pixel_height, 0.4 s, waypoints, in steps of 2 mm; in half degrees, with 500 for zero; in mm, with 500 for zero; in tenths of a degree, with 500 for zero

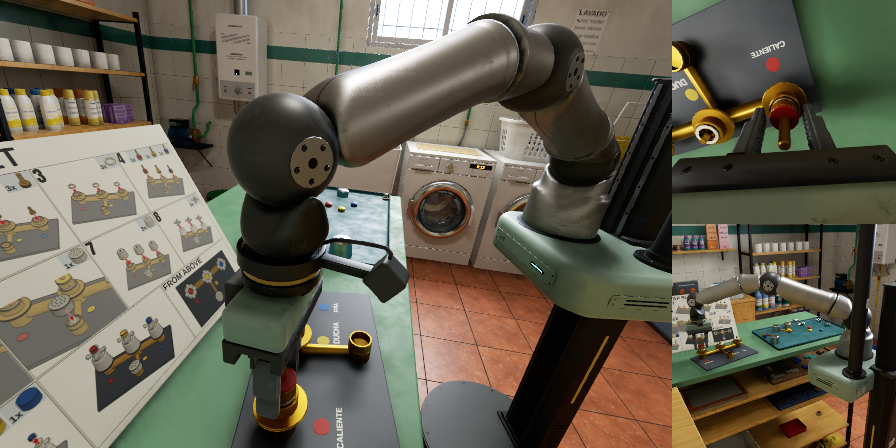R -33 266 225, 0 100 0, -22 0 -97, 40. Base. Camera 1210, 3 39 92, 100 -8 0

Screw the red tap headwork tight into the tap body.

R279380472500399500500 B500500500
